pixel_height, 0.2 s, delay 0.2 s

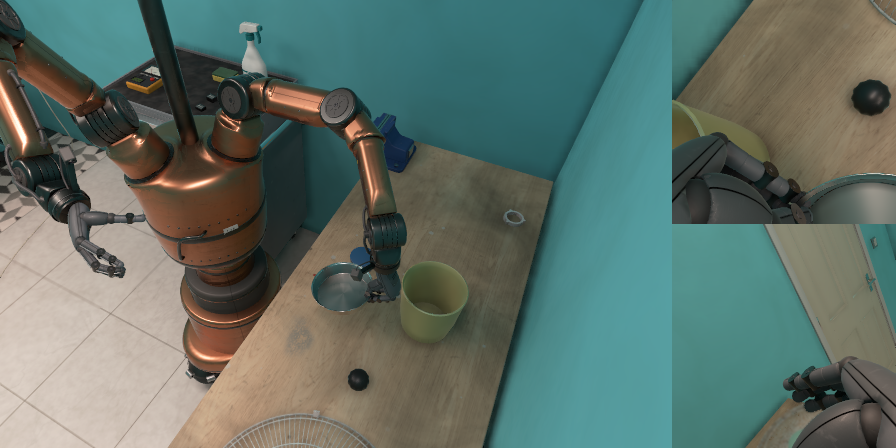R -342 562 480, 97 25 -6, -8 7 -99, 81, tips 13 -10 103, 18 89 104, 3 90 105, -11 90 102. L 84 882 583, -50 84 21, -75 -54 38, 0, tips 13 -34 104, 18 -43 106, 3 -45 104, -11 -40 102. Camera 1054, 0 73 68, 100 0 0

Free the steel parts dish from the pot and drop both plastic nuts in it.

R128240492 L356314094502504508500t504470483i497520490m500505498r500502499
